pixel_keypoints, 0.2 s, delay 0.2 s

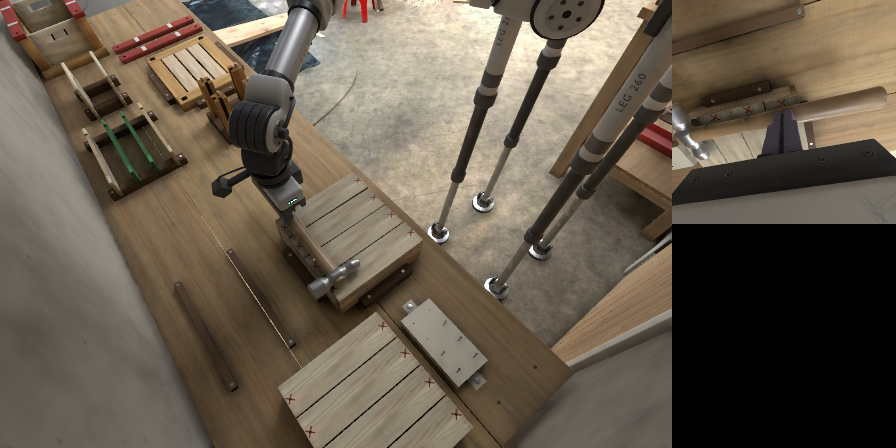R -96 -19 718, 6 52 85, -59 -67 45, 2. Base. Camera 686, -7 -54 -84

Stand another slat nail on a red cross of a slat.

R436426501454492498445476505 B500500500
